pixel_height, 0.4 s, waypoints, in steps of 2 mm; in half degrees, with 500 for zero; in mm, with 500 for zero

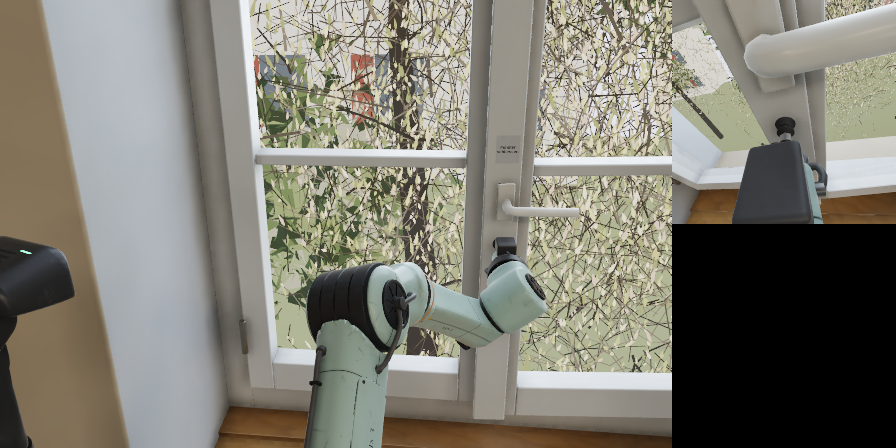R 272 596 1193, 8 0 100, 100 0 -8, 0. Camera 1858, -2 42 91, 100 4 0

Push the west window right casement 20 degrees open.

R505257631500487500500
